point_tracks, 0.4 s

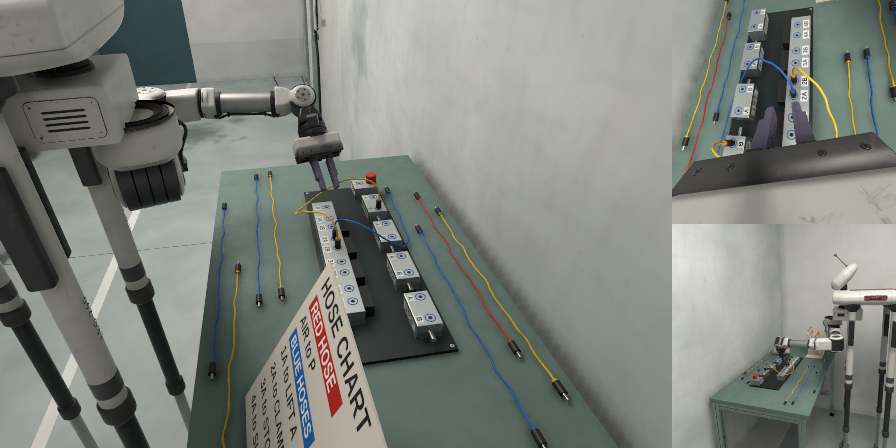R -16 -94 1052, 29 94 -19, -92 23 -31, 22. Base. Camera 648, -2 -84 -55
0: (313.8, 138.1, 1.074)
1: (336.4, 181.8, 1.059)
2: (319.9, 185.4, 1.046)
base: (0.000, 0.000, 0.000)

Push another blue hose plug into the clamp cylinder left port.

0: (344.4, 105.4, 1.064)
1: (359.3, 153.9, 1.094)
2: (343.1, 156.6, 1.084)
